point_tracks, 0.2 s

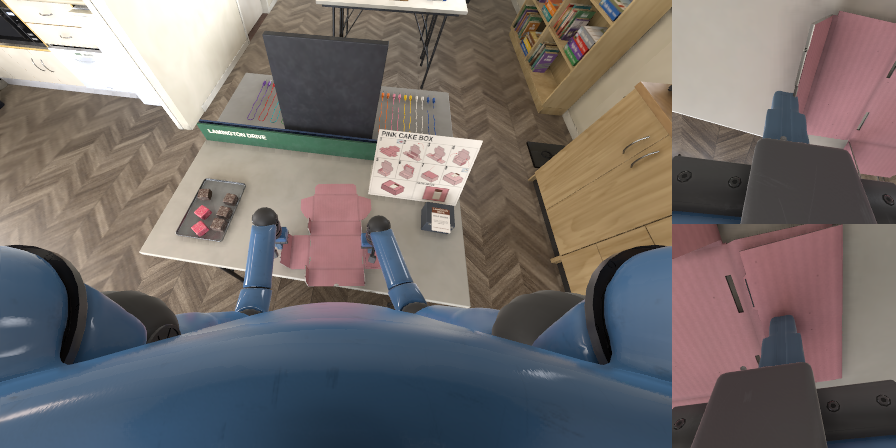R 146 109 958, 1 45 89, 100 -1 0, 0. L -227 86 907, -1 46 89, 100 0 1, 0. Base. Head 0 63. Camera 920, 0 -46 -89
0: (373.2, 237.4, 0.851)
1: (366.8, 248.5, 0.958)
2: (371.5, 248.4, 0.958)
10: (272.0, 231.8, 0.800)
11: (281.5, 244.3, 0.907)
12: (276.6, 244.3, 0.907)
base: (0.000, 0.000, 0.000)
head: (0.000, 1.100)

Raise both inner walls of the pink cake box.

0: (373.0, 237.8, 0.855)
1: (366.5, 248.9, 0.962)
2: (371.2, 248.9, 0.962)
10: (282.3, 232.2, 0.806)
11: (290.9, 244.6, 0.913)
12: (286.0, 244.7, 0.913)
